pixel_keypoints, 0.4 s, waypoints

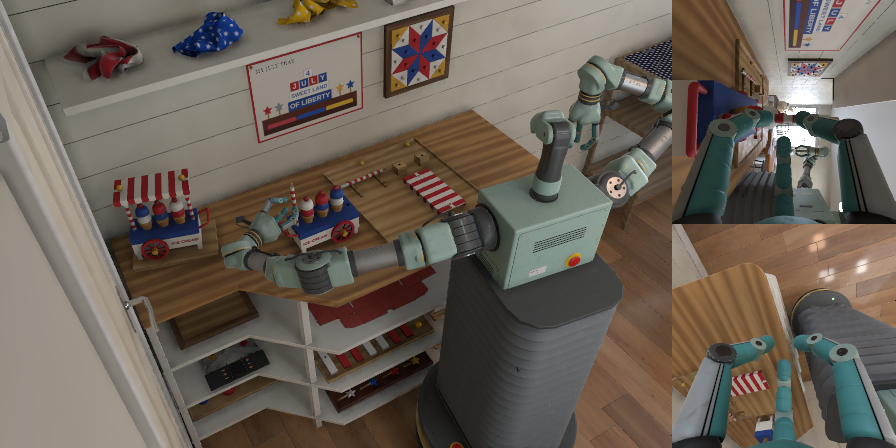R 734 -248 1854, 5 73 68, -31 66 -69, 27, tips 0 -21 147, 19 11 147, -19 11 146. L -148 -50 1837, 53 -57 62, -45 -82 -36, 30, tips 0 23 147, 20 -11 146, -20 -12 147. Base. Camera 1395, -4 -73 -68

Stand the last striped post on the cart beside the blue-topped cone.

R747327500738372498738383502t500500500i501500500m500500501 L444464438467444461468474455t500500500i500500500m501500500 B500500500
